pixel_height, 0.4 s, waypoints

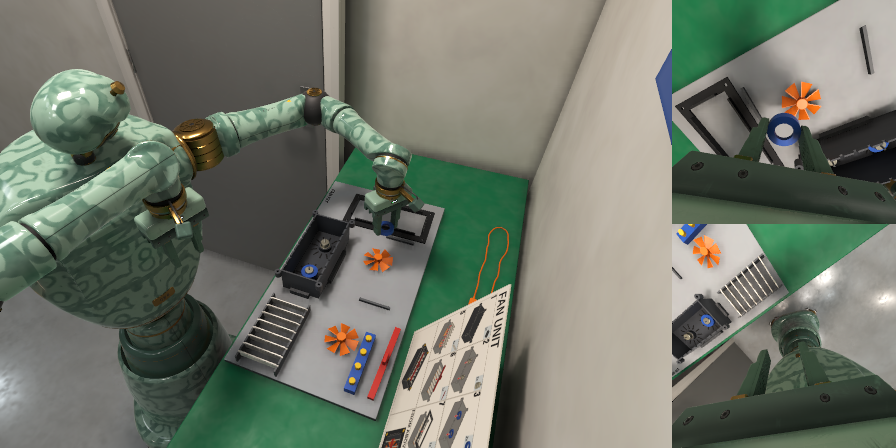R -289 625 547, 1 100 0, -68 1 -73, 40. L 124 804 792, 1 100 0, -87 1 -50, 42. Camera 918, 0 71 71, 100 1 0

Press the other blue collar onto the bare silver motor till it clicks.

R186252293500500500500 L326225102500463501490
